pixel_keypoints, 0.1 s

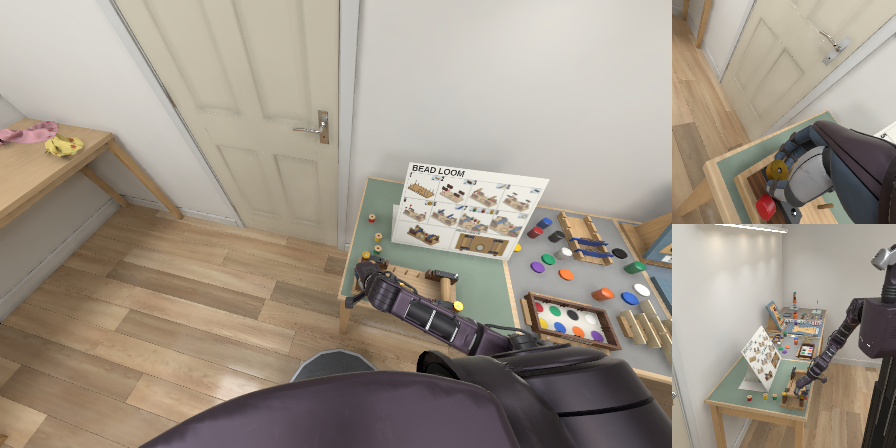R 77 175 683, 0 57 82, -18 -81 56, 20, tips 13 23 104, 20 56 105, 5 54 105, -9 36 47, -18 35 43. Base. Head -8 55. Camera 747, 0 -57 -82

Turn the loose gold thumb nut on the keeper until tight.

R527559501529594499518575501t500496500i500504500m500504500r500500500l501499501 B500500500 E499500
